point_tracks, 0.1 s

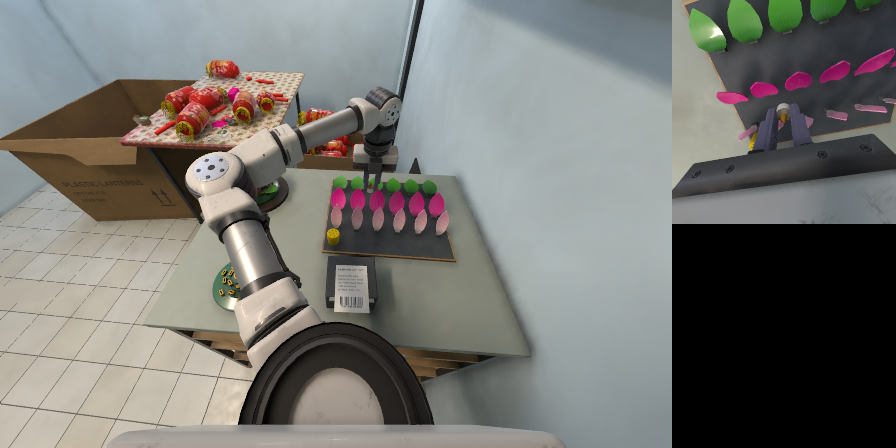R 102 -112 659, 1 63 78, 100 6 -6, 18. Base. Head 0 50. Camera 568, 0 -64 -77
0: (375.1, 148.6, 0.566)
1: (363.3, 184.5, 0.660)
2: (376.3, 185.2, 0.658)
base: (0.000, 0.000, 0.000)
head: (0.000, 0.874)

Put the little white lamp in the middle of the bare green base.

0: (353.8, 158.0, 0.543)
1: (347.8, 194.2, 0.636)
2: (354.9, 194.6, 0.635)
